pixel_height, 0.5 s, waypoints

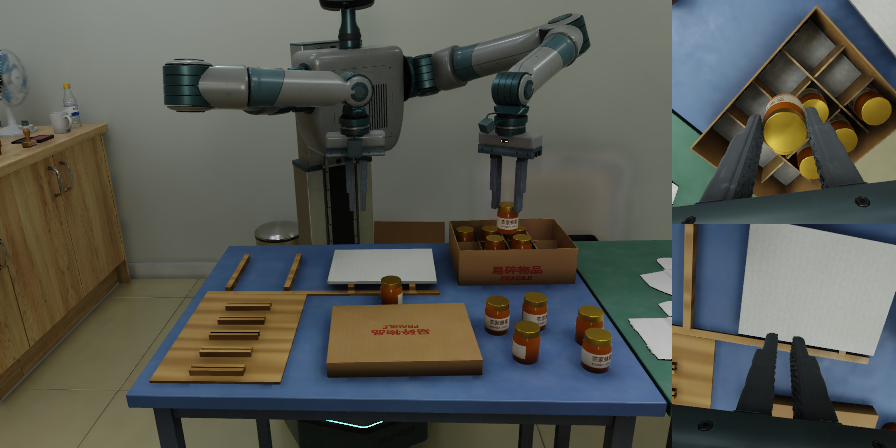R 28 417 1251, 0 100 0, 100 0 -7, 14. L 365 432 1242, 0 100 0, -74 0 68, 42. Base. Camera 603, -2 35 94, 100 5 0

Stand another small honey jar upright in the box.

R357204187 L543193161500513500488 B500500500
